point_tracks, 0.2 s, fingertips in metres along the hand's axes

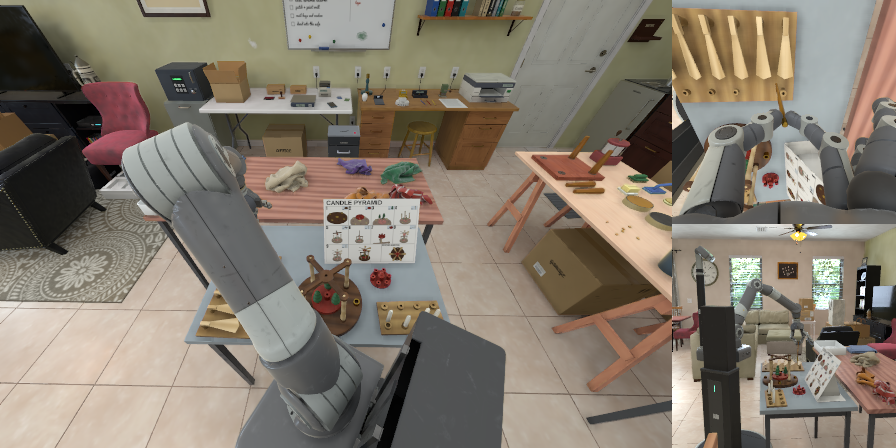R -306 17 883, 0 66 75, 9 -75 66, 1, tips 0 -13 175, 30 116 164, 0 11 178, -30 117 164. Base. Head -61 44. Camera 863, 0 -71 -70
0: (242.4, 204.3, 0.793)
1: (251.1, 229.8, 0.877)
2: (252.9, 225.5, 0.890)
3 thumb: (0.000, -0.013, 0.175)
4 index: (0.030, 0.116, 0.164)
5 middle: (0.000, 0.011, 0.178)
6 ring: (-0.030, 0.117, 0.164)
base: (0.000, 0.000, 0.000)
head: (-1.058, 0.774)

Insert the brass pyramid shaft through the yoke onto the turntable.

0: (241.3, 201.5, 0.785)
1: (250.3, 227.4, 0.869)
2: (252.0, 223.3, 0.882)
3 thumb: (0.000, 0.011, 0.163)
4 index: (0.030, 0.108, 0.169)
5 middle: (0.000, -0.027, 0.155)
6 ring: (-0.030, 0.109, 0.170)
